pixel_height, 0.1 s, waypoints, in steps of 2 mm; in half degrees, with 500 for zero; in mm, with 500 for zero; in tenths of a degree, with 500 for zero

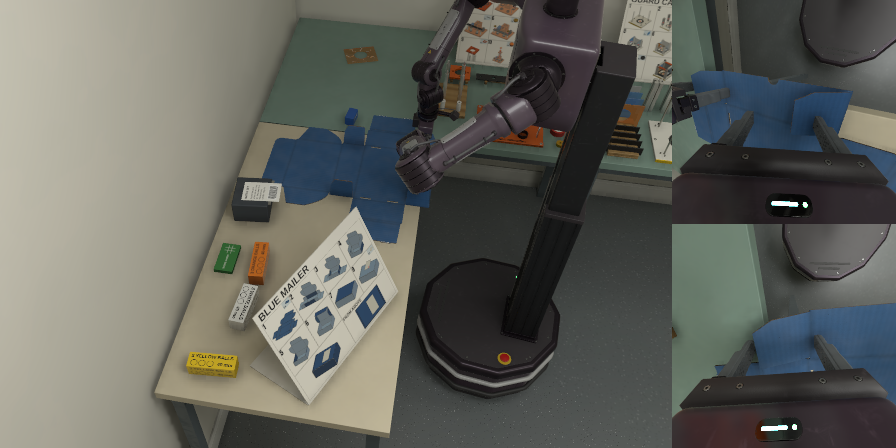R 298 1545 1696, 1 100 6, -19 6 -98, 86. L 256 1508 1491, 7 91 41, -17 42 -89, 86. Base. Camera 2382, 0 76 65, 100 0 0

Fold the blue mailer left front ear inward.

R423142417502500499501 L416179428501500500499 B500501500
